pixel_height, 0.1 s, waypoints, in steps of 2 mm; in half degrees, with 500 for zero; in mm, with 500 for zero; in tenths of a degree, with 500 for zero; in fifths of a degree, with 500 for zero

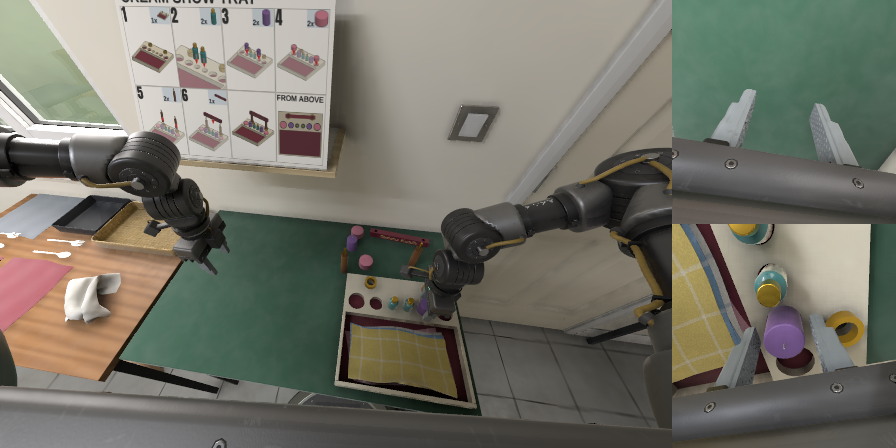R 246 608 236, 0 100 0, 15 0 99, 51. L -302 493 312, 0 100 0, 15 0 99, 55. Base. Head 3 49. Camera 1444, 0 75 66, 100 0 0

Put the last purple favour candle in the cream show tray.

R427302428500498500500 L217259476 B500500500 E502497
